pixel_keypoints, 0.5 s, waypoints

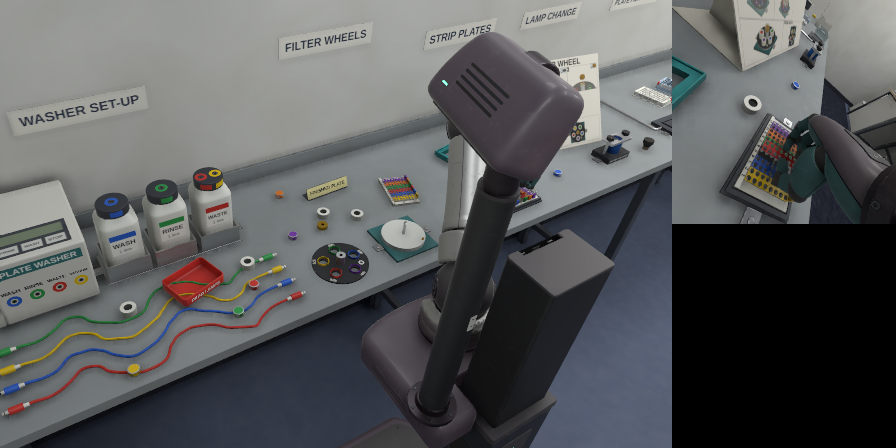R 531 -98 1685, -7 76 64, 85 -30 44, 5, tips 18 32 107, 18 60 108, 6 45 62, -10 42 56, -22 42 51. Base. Camera 1007, 6 -76 -64

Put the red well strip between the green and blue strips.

R686401499672451501676449498t500506497i501493497m500499501r500500500l501500500 B500499500
